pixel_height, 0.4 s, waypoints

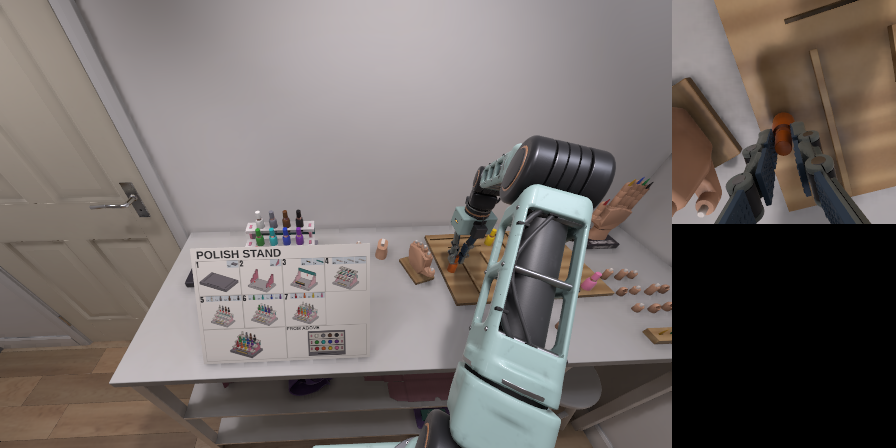R 384 634 585, -1 100 0, 100 1 5, 17. Base. Head -2 40. Camera 713, 0 65 76, 100 0 0

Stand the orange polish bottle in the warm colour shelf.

R456256080499500500493 B500500500
